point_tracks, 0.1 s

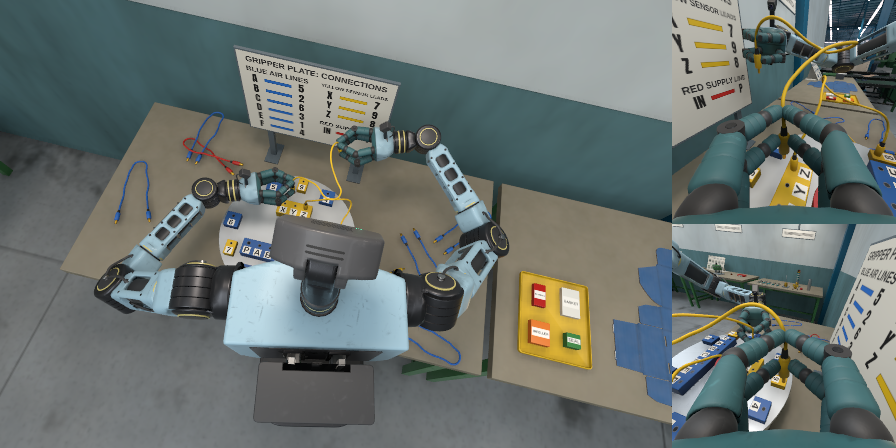R 18 -205 1013, -99 7 9, -4 -95 31, 0, tips 19 -5 131, 19 8 131, -19 12 128, -19 -11 128. L -128 -107 1048, 98 -12 16, 17 90 -39, 0, tips 19 5 131, 19 -8 132, -19 -11 131, -19 11 131. Base. Camera 1939, 7 -41 -91
0: (386.9, 142.1, 1.003)
1: (341.8, 149.3, 1.010)
2: (341.4, 142.7, 1.016)
3: (0.019, -0.005, 0.131)
4: (0.019, 0.008, 0.131)
5: (-0.019, 0.012, 0.128)
6: (-0.019, -0.011, 0.128)
10: (244.2, 188.5, 1.029)
11: (289.0, 187.3, 1.044)
12: (288.1, 181.0, 1.052)
13: (0.019, 0.005, 0.131)
14: (0.019, -0.008, 0.132)
15: (-0.019, -0.011, 0.131)
16: (-0.019, 0.011, 0.131)
base: (0.000, 0.000, 0.000)

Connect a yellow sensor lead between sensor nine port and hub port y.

0: (365.4, 163.2, 1.042)
1: (322.1, 157.8, 1.051)
2: (323.9, 151.7, 1.058)
3: (0.019, 0.018, 0.116)
4: (0.019, -0.026, 0.107)
5: (-0.019, -0.014, 0.113)
6: (-0.019, 0.015, 0.113)
10: (243.5, 193.1, 1.038)
11: (287.8, 190.2, 1.052)
12: (286.7, 184.0, 1.059)
13: (0.019, -0.018, 0.116)
14: (0.019, 0.027, 0.107)
15: (-0.019, 0.022, 0.109)
16: (-0.019, -0.022, 0.110)
